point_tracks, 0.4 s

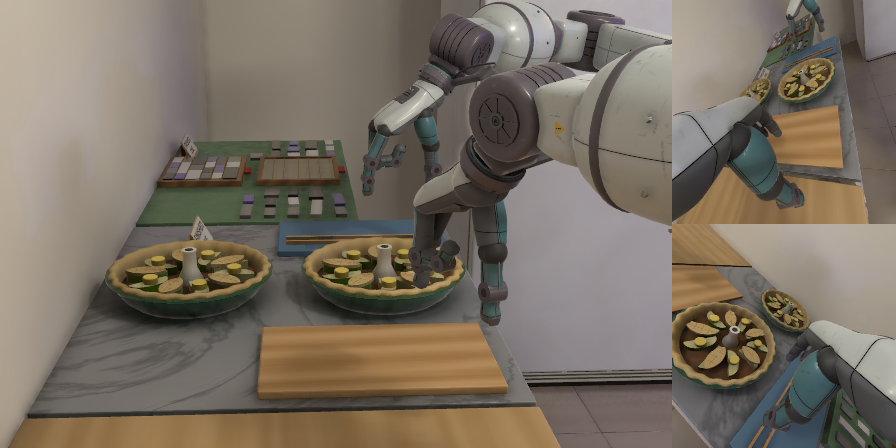R 107 -71 1465, 0 95 31, -94 10 -33, 63, tips 24 2 154, 21 116 155, 9 54 93. L 132 73 977, 0 95 31, 54 26 -80, 66, tips 21 1 153, 21 -117 155, 8 -54 93. Camera 513, 0 -95 -30
0: (400.6, 110.0, 1.427)
1: (421.1, 178.7, 1.478)
2: (375.9, 183.1, 1.451)
3: (0.024, 0.002, 0.154)
4: (0.021, 0.116, 0.155)
5: (0.009, 0.054, 0.093)
10: (457.7, 185.1, 0.940)
11: (479.2, 301.1, 0.943)
12: (429.0, 276.7, 1.012)
13: (0.021, 0.001, 0.153)
14: (0.021, -0.117, 0.155)
15: (0.008, -0.054, 0.093)

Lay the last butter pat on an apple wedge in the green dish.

0: (404.9, 86.7, 1.531)
1: (427.7, 150.0, 1.592)
2: (378.7, 156.9, 1.544)
3: (0.021, -0.014, 0.152)
4: (0.021, 0.130, 0.153)
10: (457.7, 184.7, 0.940)
11: (484.8, 303.4, 0.936)
12: (424.4, 274.2, 1.019)
13: (0.021, 0.013, 0.152)
14: (0.021, -0.129, 0.153)
